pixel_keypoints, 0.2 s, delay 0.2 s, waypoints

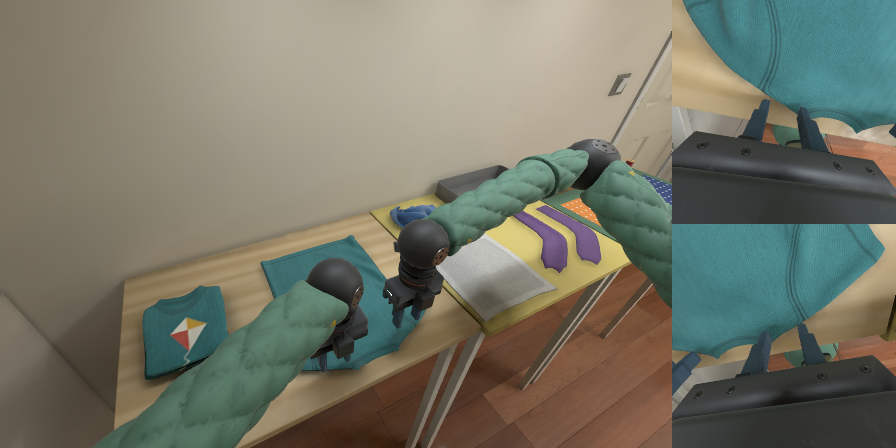R 152 202 683, -1 80 60, 90 -25 35, 38. L -3 264 617, -1 80 60, 90 -25 35, 39. Base. Camera 1464, 1 -80 -60

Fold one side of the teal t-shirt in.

R564545518546612516568599516 L489632471504682474476701474 B500500500
